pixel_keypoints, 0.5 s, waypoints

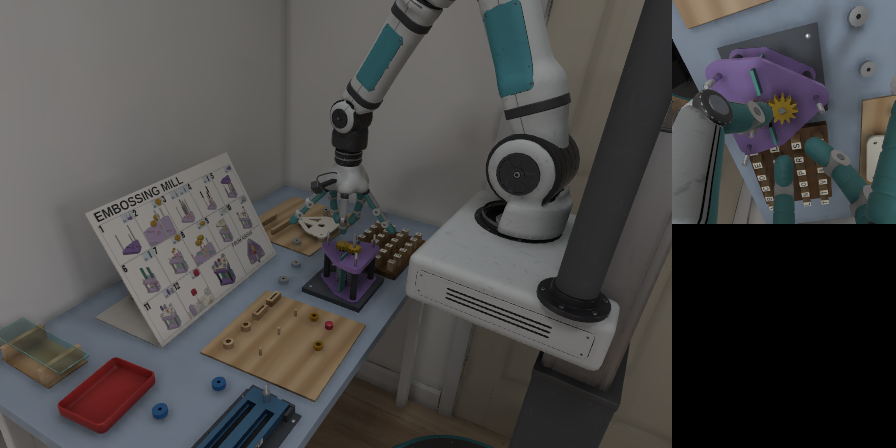R 18 -3 1104, -5 88 47, 10 -46 88, 39, tips 0 -28 146, 112 -36 130, 16 22 146, -16 22 146, -109 -35 132. Base. Camera 686, 5 -88 -46

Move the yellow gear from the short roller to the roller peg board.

R510426500506509497508489502t500499500i501500500m502502500r499501501l496499496 B500500500
